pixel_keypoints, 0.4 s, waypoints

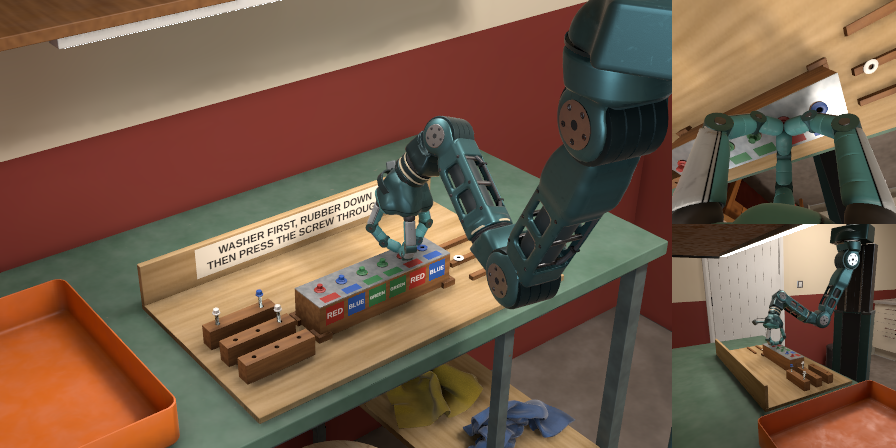R 115 50 1750, 1 87 50, 94 17 -30, 4, tips 0 -10 136, 9 5 136, -9 5 136. Base. Camera 987, -1 -87 -49

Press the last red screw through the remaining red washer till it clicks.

R567464505559553504570555505t500515488i481488482m519488482
